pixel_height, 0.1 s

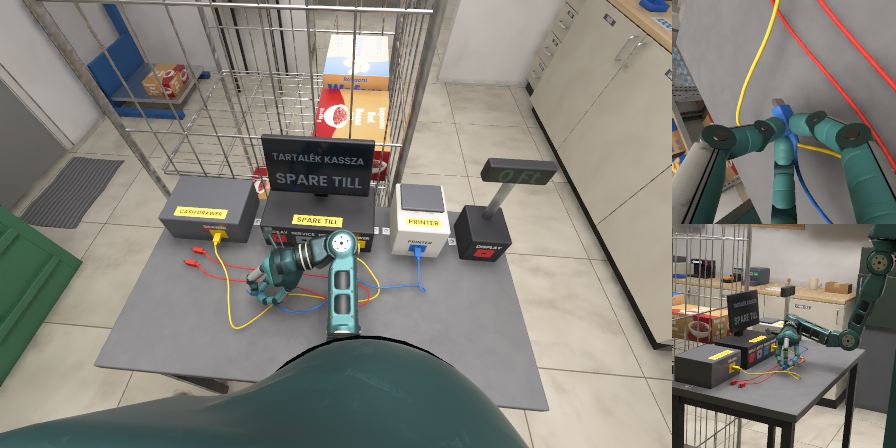R -185 671 281, -63 75 -18, 75 65 7, 7, tips 0 -8 151, 12 7 153, -12 7 153. Base. Head 17 54. Camera 724, 0 81 58, 100 0 0

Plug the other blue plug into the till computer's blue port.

R259288063507508491493t500503498i492496496m508495496 B500500500 E500500
